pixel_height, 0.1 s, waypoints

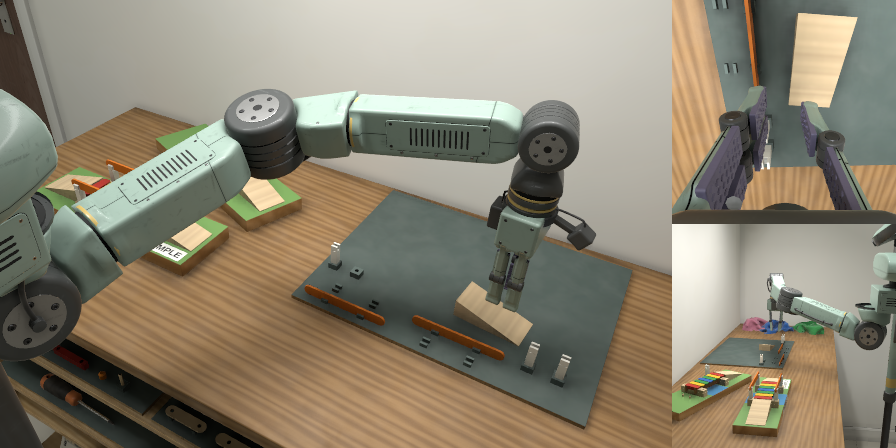R 262 577 630, 0 100 0, 55 0 84, 28. Base. Camera 693, 1 60 80, 100 -2 0

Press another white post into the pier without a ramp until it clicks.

R562330100500505499500 B500500500
